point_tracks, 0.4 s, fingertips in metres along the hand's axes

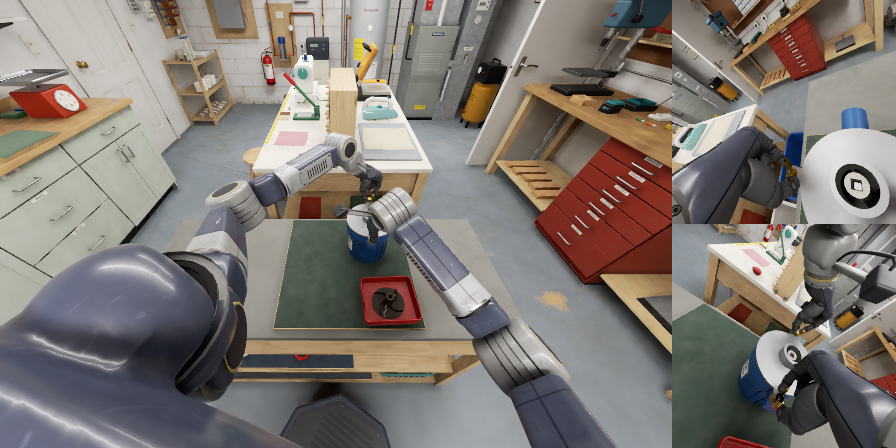R 104 35 654, -1 69 72, 12 -72 69, 5, tips 8 32 123, 17 61 125, 6 44 68, -10 40 60, -21 40 54. L 114 -95 779, 0 69 72, -83 40 -39, 8, tips 20 -31 124, 15 -65 125, 7 -44 74, -10 -40 66, -21 -39 60. Base. Head 31 46. Camera 686, 0 -69 -72
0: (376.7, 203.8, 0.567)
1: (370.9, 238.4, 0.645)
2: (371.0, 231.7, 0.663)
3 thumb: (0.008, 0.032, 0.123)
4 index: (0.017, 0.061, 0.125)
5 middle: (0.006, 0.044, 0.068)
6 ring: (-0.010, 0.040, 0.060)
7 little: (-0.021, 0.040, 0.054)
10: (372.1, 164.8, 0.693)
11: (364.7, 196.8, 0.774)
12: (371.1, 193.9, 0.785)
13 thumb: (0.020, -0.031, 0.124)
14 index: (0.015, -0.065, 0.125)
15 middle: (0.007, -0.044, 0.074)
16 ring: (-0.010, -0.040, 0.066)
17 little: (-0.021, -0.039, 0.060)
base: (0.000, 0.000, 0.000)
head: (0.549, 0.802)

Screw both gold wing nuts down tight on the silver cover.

0: (377.4, 203.7, 0.568)
1: (370.8, 237.6, 0.647)
2: (372.5, 232.7, 0.660)
3 thumb: (0.016, 0.041, 0.121)
4 index: (0.017, 0.051, 0.121)
5 middle: (0.006, 0.044, 0.064)
6 ring: (-0.009, 0.041, 0.057)
7 little: (-0.021, 0.040, 0.051)
10: (372.5, 164.9, 0.691)
11: (365.7, 196.0, 0.776)
12: (371.0, 194.8, 0.780)
13 thumb: (0.016, -0.042, 0.121)
14 index: (0.017, -0.052, 0.122)
15 middle: (0.007, -0.044, 0.070)
16 ring: (-0.010, -0.040, 0.062)
17 little: (-0.020, -0.040, 0.055)
